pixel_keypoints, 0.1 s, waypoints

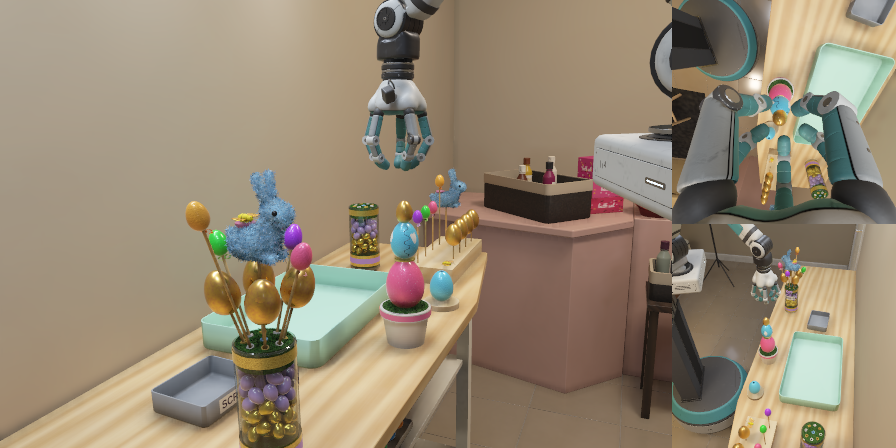R 112 -113 1079, 0 99 15, -36 -14 92, 44, tips 0 -36 145, 26 -8 144, 16 22 144, -16 22 144, -26 -8 144. Base. Camera 507, -4 -97 -22

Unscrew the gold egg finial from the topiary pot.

R556314488567417491548410501t500500501i508497503m505507503r495507503l492497503 B500500500
